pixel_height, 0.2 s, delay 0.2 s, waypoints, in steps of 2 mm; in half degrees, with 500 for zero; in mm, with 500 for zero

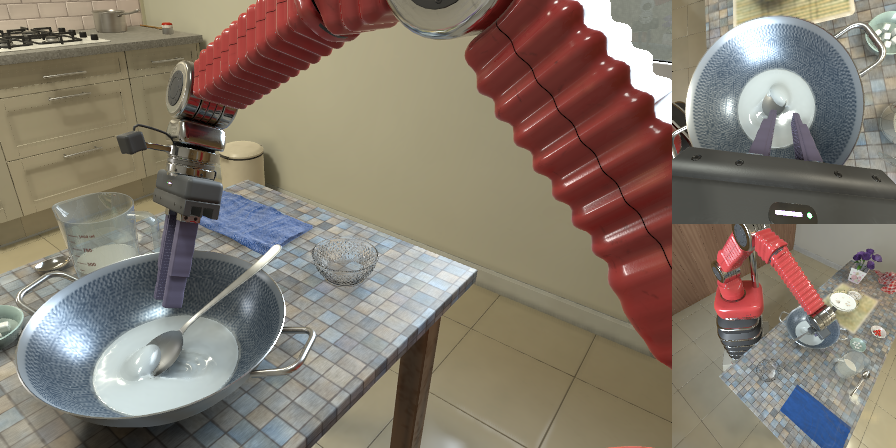R -220 404 536, -17 90 -40, -58 23 78, 27. Camera 1290, 1 47 88, 100 -2 0

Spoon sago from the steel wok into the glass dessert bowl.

R192295442520486521505
